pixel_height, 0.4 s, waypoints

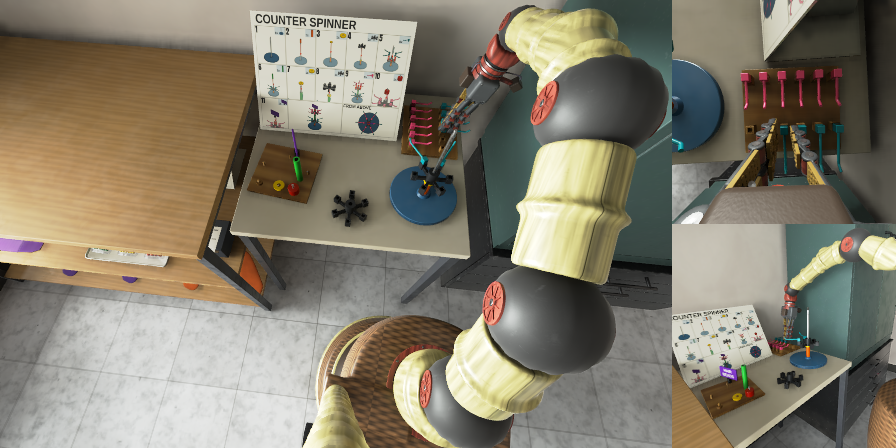R 324 668 629, -21 98 3, 13 0 99, 20. Base. Camera 734, 0 91 42, 100 0 0

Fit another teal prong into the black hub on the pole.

R446124055500500500500 B500500500
